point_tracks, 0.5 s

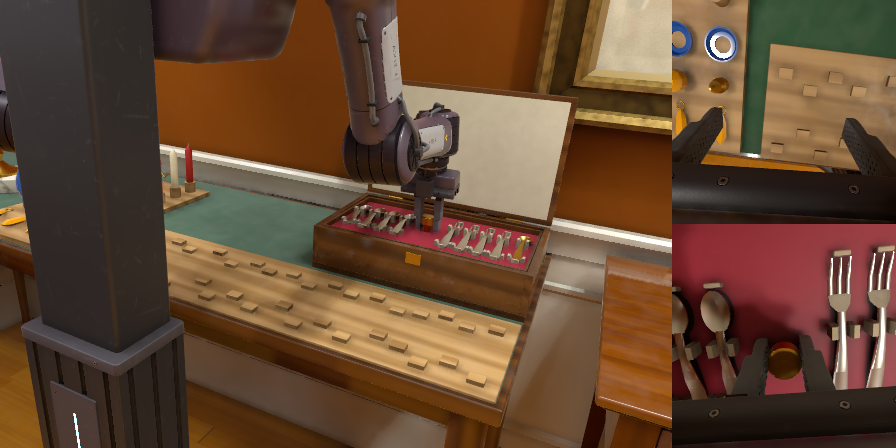R 195 -1 1150, 3 90 44, 89 18 -41, 27. L -431 -149 1143, -3 87 49, 90 24 -36, 110. Base. Camera 495, 5 -93 -36
0: (429.8, 169.3, 1.097)
1: (416.3, 220.7, 1.160)
2: (437.9, 224.6, 1.140)
10: (121.2, 96.2, 1.084)
11: (154.6, 158.3, 1.120)
12: (107.1, 146.6, 1.166)
base: (0.000, 0.000, 0.000)

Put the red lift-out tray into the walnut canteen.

0: (428.7, 180.2, 1.105)
1: (421.5, 231.9, 1.162)
2: (430.5, 233.6, 1.153)
10: (121.0, 96.2, 1.084)
11: (154.4, 158.3, 1.120)
12: (106.9, 146.6, 1.166)
